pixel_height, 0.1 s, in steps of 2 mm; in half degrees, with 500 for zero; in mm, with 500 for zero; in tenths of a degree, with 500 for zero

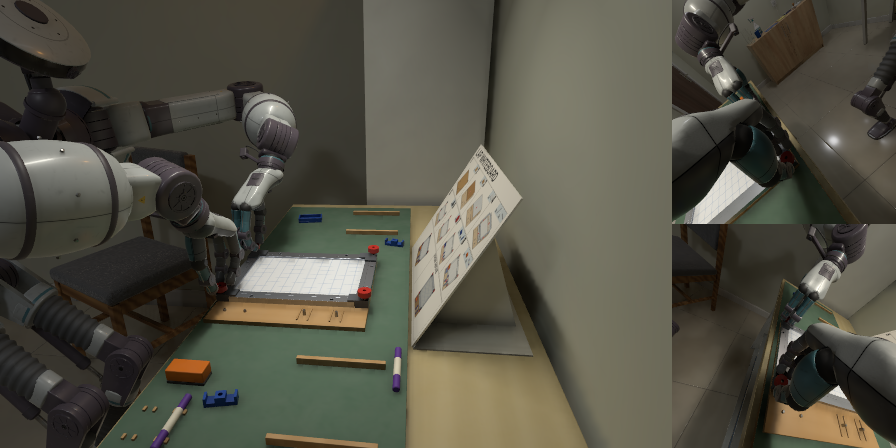R -245 396 793, 1 100 1, 36 -2 93, 20, tips 23 38 153, 33 79 154, 9 78 154. L -211 396 998, -1 100 -2, 36 2 93, 21, tips 20 -37 153, 34 -79 154, 9 -79 155. Base. Camera 1242, -1 34 94, 100 4 0

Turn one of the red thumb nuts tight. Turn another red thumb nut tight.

R218279423500500500501t499499500i500500500m500500500 L252239423500500500499t500500500i500500500m500500500 B500500500
